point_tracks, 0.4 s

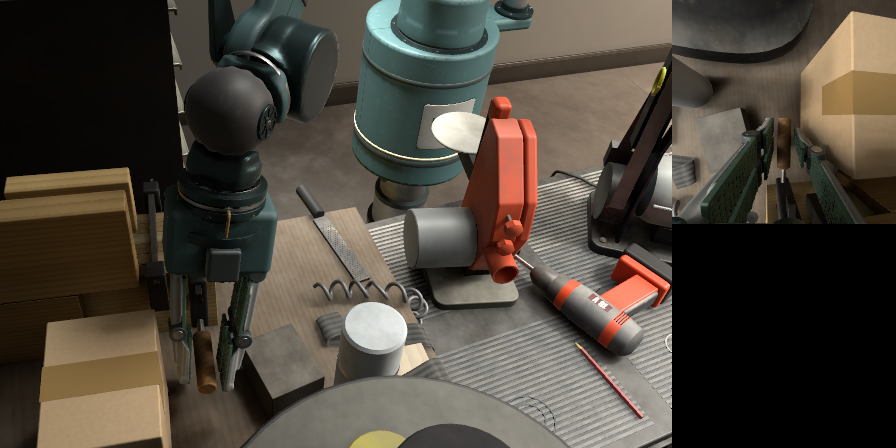R -151 158 789, -16 88 45, -95 -1 -32, 35. Camera 738, 8 -73 -68
0: (213.3, 271.7, 0.734)
1: (228.1, 357.8, 0.797)
2: (180.7, 360.2, 0.780)

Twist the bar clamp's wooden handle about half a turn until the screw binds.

0: (213.2, 271.9, 0.734)
1: (213.5, 358.7, 0.792)
2: (195.7, 359.6, 0.785)
